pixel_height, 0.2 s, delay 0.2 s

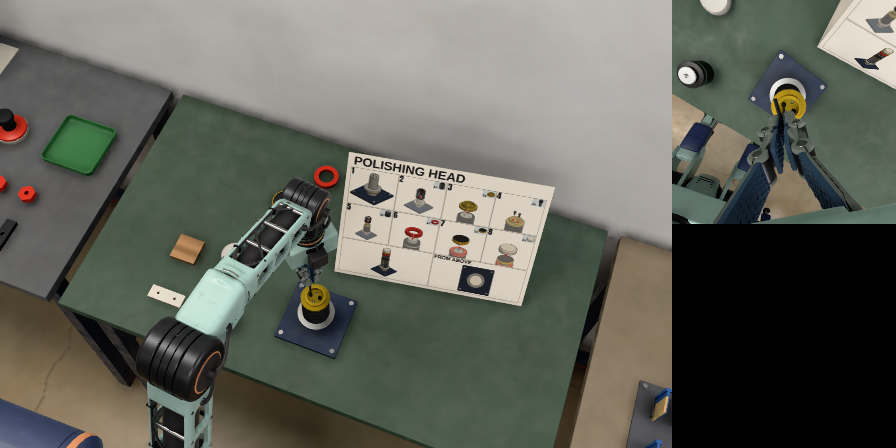R -50 1391 643, 0 100 0, 87 0 49, 3. Base. Camera 1614, 0 88 48, 100 0 0

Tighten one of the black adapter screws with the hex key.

R308273228500573500497
